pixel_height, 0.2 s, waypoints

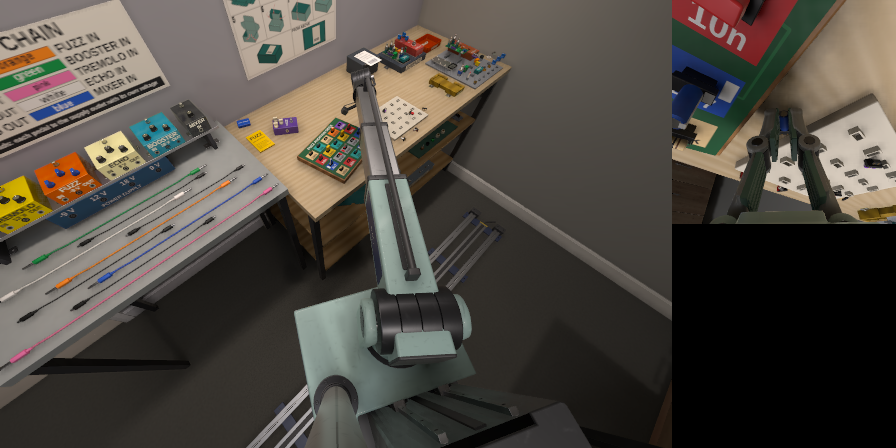R 155 772 930, 26 97 2, -8 0 100, 9. Base. Camera 790, 0 87 49, 100 0 0

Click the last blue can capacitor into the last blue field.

R369127018500500501491 B500500500
